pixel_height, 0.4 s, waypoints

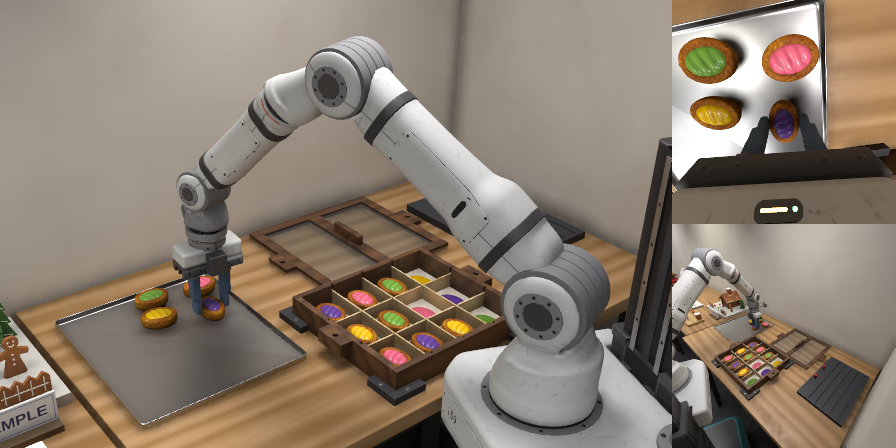R -211 842 1324, 0 100 -1, 84 0 54, 42. Base. Camera 869, 1 46 89, 100 -1 0

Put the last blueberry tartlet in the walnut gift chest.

R213284063500500500498 B500500500
